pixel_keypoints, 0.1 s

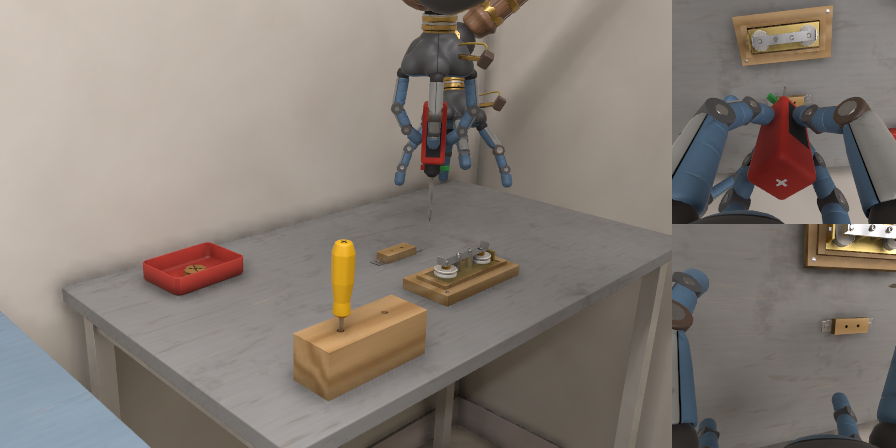R 241 -94 1496, -2 100 -1, -100 -2 1, 195, tips 0 -110 179, 146 0 157, 0 109 179, -146 0 158. L 174 -157 1293, 0 94 33, -13 33 -94, 35, tips 0 27 178, 28 0 178, 0 -28 178, -27 0 178. Base. Camera 519, 2 -95 -32

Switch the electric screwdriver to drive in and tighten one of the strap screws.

R616345501667433498563429503t500500500i500500500m500500500r500500500 L602262525599365531598358519t500479488i471500483m500530482r528500483 B500500500
